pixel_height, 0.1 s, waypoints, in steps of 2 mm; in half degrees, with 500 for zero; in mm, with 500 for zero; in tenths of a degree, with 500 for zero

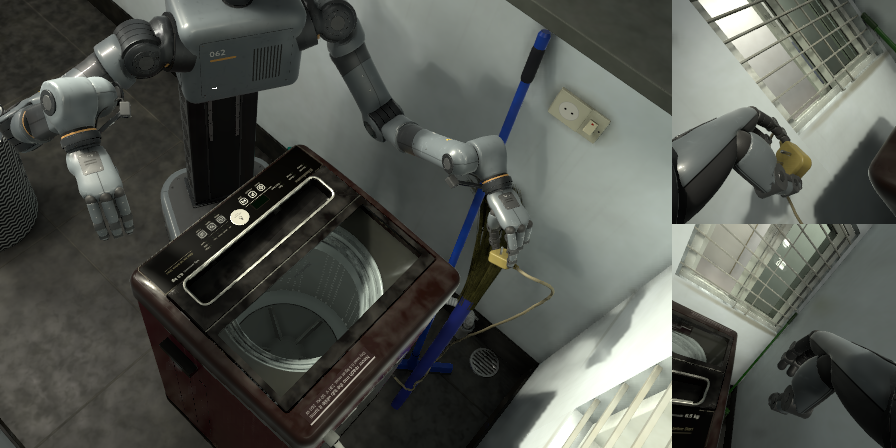R -239 1052 583, 17 92 -35, 39 -39 -83, 36, tips 17 20 124, 26 73 124, 6 73 124, -15 74 121. L 538 1197 644, 21 82 -54, -30 58 76, 32, tips 17 -12 124, 26 -76 125, 6 -45 63, -14 -43 57. Base. Camera 2262, 12 86 50, 99 -14 0

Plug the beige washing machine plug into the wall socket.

R150221607489487497501t500499500i500499500m500500500r500500500 L501251531500500499484t503478497i498521495m500500500r500501500 B500500500
